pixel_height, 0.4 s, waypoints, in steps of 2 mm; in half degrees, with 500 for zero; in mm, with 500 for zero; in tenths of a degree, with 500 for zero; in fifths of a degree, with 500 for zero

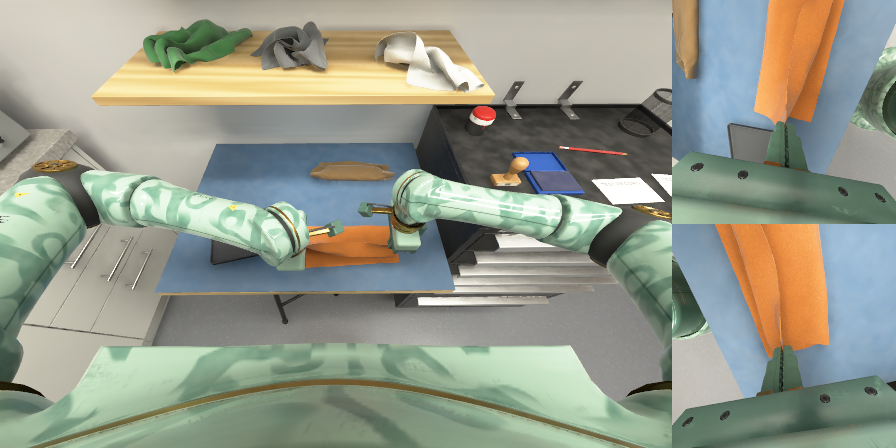R 143 506 259, 0 100 7, 0 -7 100, 2. L -82 471 236, 1 93 38, 0 38 -93, 2. Base. Head 0 58. Camera 1381, 0 85 53, 100 0 0

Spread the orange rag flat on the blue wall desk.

R395237449504500500498 L299240460495500500498 B500500500
